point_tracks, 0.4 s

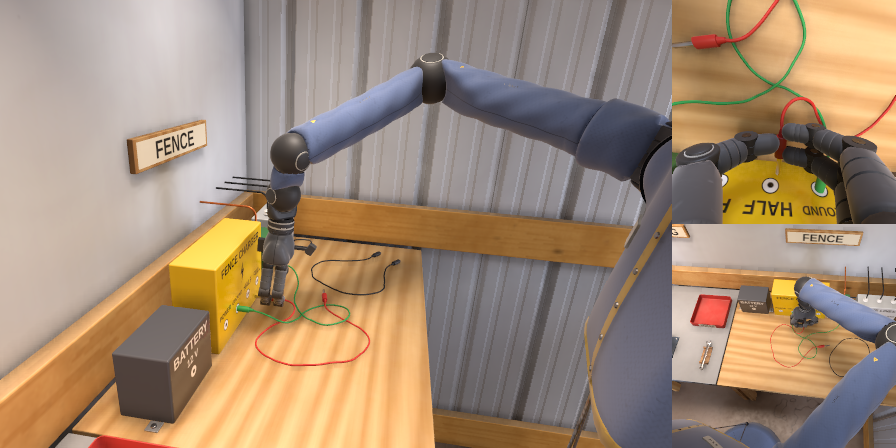R -147 182 1069, -12 94 31, -8 31 -95, 3, tips 0 -17 159, 15 7 160, -15 9 162. Base. Camera 595, 5 -94 -34
0: (277.6, 252.9, 1.032)
1: (274.8, 296.6, 1.080)
2: (272.8, 301.0, 1.059)
3: (0.000, -0.017, 0.159)
4: (0.015, 0.007, 0.160)
5: (-0.015, 0.009, 0.162)
base: (0.000, 0.000, 0.000)

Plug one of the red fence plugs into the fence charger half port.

0: (276.7, 253.0, 1.033)
1: (273.7, 296.9, 1.080)
2: (271.9, 300.8, 1.061)
3: (0.000, 0.007, 0.141)
4: (0.015, -0.013, 0.147)
5: (-0.015, -0.014, 0.146)
